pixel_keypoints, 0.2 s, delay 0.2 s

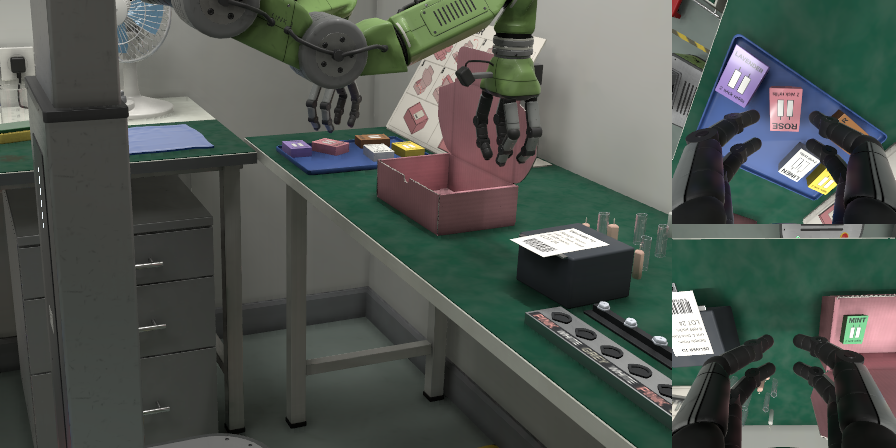R 260 -110 1474, -2 95 33, -39 -31 87, 21, tips 19 -19 147, 18 18 146, -18 18 147, -18 -18 146. L -4 -218 2051, -1 95 31, 61 -24 76, 54, tips 19 35 147, 18 -35 146, -18 -35 146, -18 35 147. Base. Camera 1281, 2 -95 -32

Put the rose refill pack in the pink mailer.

R672277500675398498658388501t500500500i500500500m500500500r500500500 L497265501506344500486352503t500500500i500499500m500500500r500501500 B500500500
